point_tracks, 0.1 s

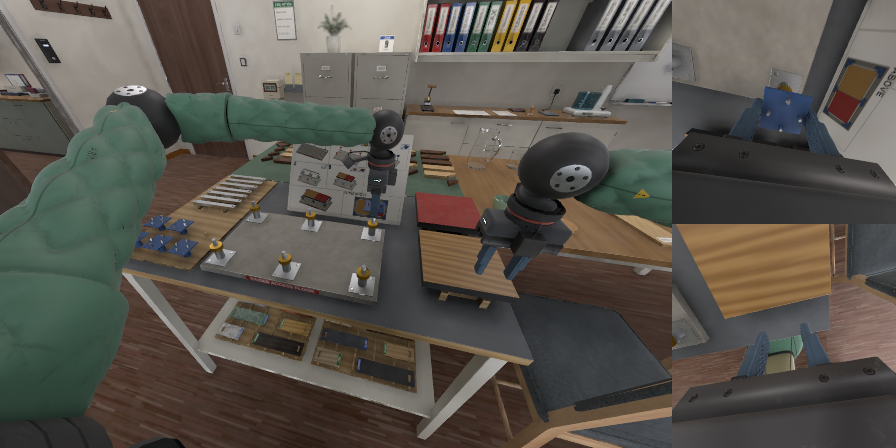R 307 88 433, 0 80 60, 97 14 -19, 42. L 113 -51 647, 0 80 60, 23 -58 78, 55. Base. Camera 453, 0 -80 -60
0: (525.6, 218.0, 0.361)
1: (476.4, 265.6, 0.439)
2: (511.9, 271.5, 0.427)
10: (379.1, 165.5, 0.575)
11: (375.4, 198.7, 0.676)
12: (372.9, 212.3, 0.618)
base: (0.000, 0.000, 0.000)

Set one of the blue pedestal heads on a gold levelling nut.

0: (525.4, 218.0, 0.361)
1: (476.2, 265.5, 0.439)
2: (511.7, 271.4, 0.427)
10: (379.2, 166.0, 0.575)
11: (375.2, 199.8, 0.673)
12: (373.0, 211.7, 0.622)
